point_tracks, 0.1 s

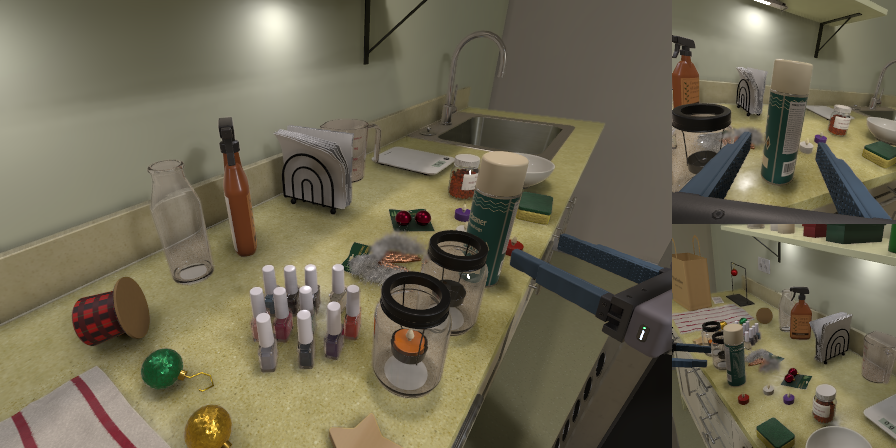R 290 39 489, -41 -34 84, 91 -21 36, 84. Camera 388, -1 -87 -49
0: (644.5, 296.0, 0.388)
1: (517.4, 260.5, 0.470)
2: (569.7, 242.6, 0.508)

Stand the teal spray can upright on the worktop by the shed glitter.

0: (646.4, 297.9, 0.386)
1: (518.4, 261.6, 0.468)
2: (571.1, 243.6, 0.506)
